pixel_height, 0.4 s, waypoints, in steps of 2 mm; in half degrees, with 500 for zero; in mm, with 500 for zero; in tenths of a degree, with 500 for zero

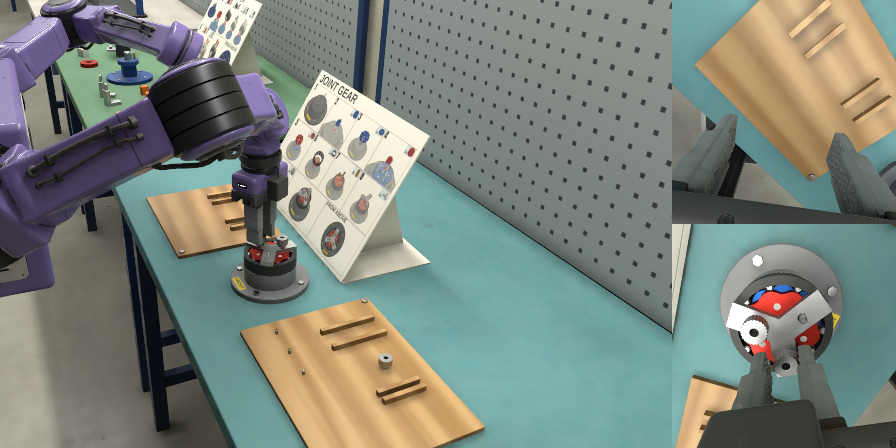R -100 548 951, 0 100 0, -51 0 -86, 25. L -268 498 1159, 0 100 0, 92 0 -39, 76. Base. Camera 1490, 3 48 88, 100 -6 0

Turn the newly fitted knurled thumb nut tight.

R260232471500362500500 L186153496 B500500500
